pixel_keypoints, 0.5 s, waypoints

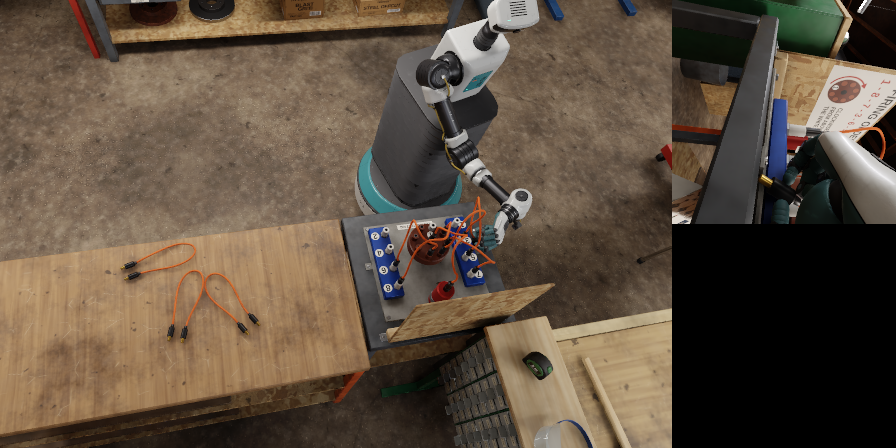R 470 59 1720, -94 27 22, 5 72 -69, 8, tips 17 30 106, 18 62 108, 6 43 74, -10 40 66, -22 39 60. Base. Camera 2387, 10 -45 -89

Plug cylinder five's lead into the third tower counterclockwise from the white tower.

R670508496634520494635526498t501513494i502485493m500500498r500501499l501500499 B500500500
